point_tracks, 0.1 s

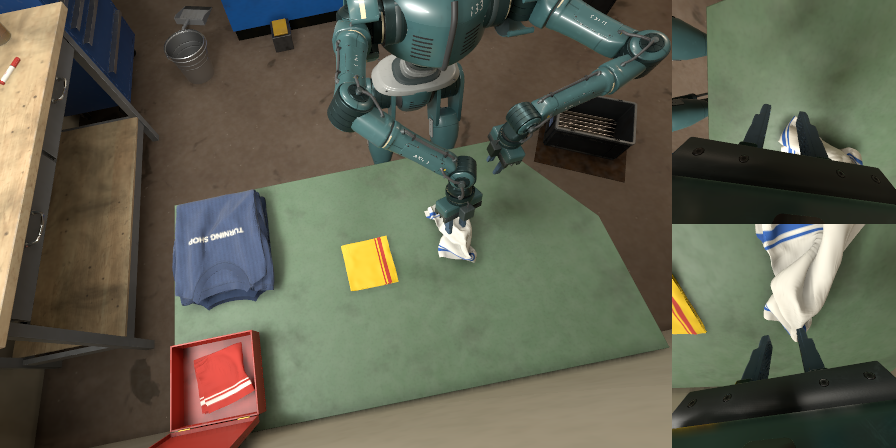R 336 5 964, 19 60 77, 90 -43 11, 34. L 477 -180 1035, 8 38 92, 23 89 -39, 35. Base. Camera 1843, -8 -38 -92
0: (458.2, 196.5, 0.871)
1: (446.3, 229.0, 0.961)
2: (462.9, 220.7, 0.967)
10: (508.3, 139.2, 0.924)
11: (497.0, 171.0, 1.024)
12: (489.4, 155.8, 1.046)
base: (0.000, 0.000, 0.000)

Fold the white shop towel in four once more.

0: (450.1, 189.8, 0.873)
1: (439.5, 221.8, 0.965)
2: (454.2, 211.5, 0.975)
10: (505.6, 142.0, 0.923)
11: (494.8, 173.5, 1.022)
12: (486.7, 158.4, 1.044)
